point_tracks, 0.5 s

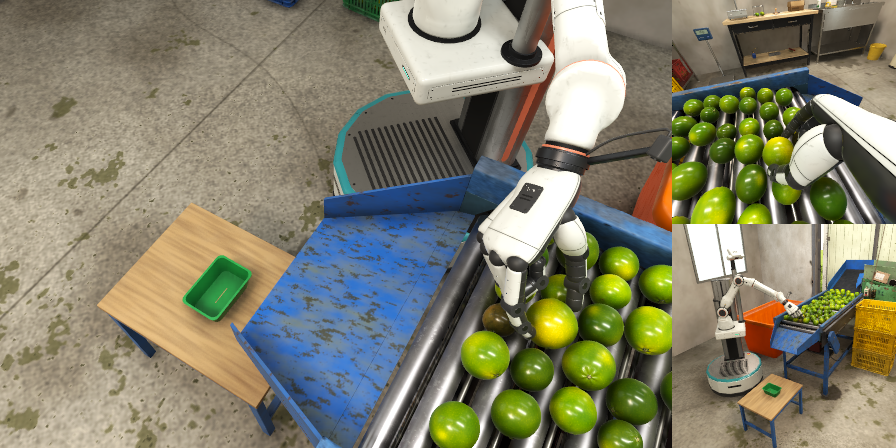R 289 120 687, 33 87 38, -88 43 -22, 35, tips 21 27 177, 21 105 178, 9 61 97, -14 57 86, -30 57 78. Camera 1139, 0 -55 -83
0: (532.6, 236.0, 0.642)
1: (564.6, 302.6, 0.693)
2: (532.7, 321.6, 0.681)
3: (0.021, 0.027, 0.177)
4: (0.021, 0.105, 0.178)
5: (0.009, 0.061, 0.097)
6: (-0.014, 0.057, 0.086)
7: (-0.030, 0.057, 0.078)

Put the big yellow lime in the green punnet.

0: (541.0, 222.4, 0.617)
1: (569.3, 295.2, 0.666)
2: (545.2, 309.5, 0.657)
3: (0.022, 0.037, 0.175)
4: (0.022, 0.094, 0.176)
5: (0.009, 0.062, 0.090)
6: (-0.015, 0.059, 0.080)
7: (-0.030, 0.059, 0.073)
